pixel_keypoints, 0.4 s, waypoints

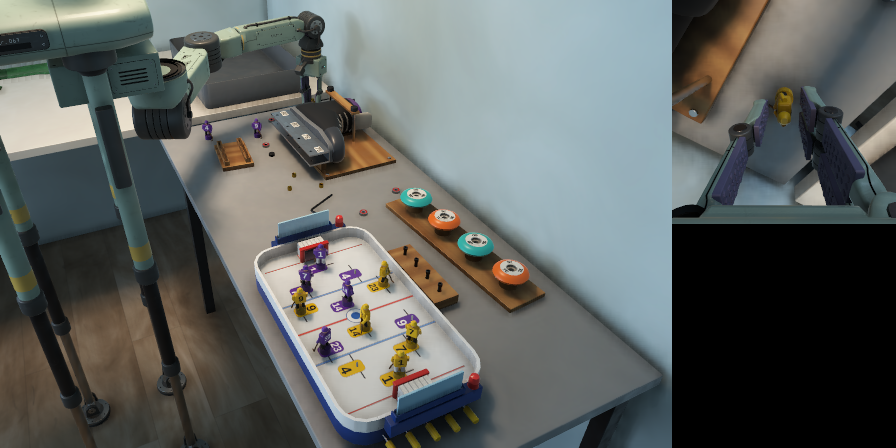R -77 -405 1917, 0 81 58, -88 -28 39, 30. Base. Camera 1608, 0 -81 -59

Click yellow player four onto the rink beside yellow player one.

R475261500478315503473313497 B500500500
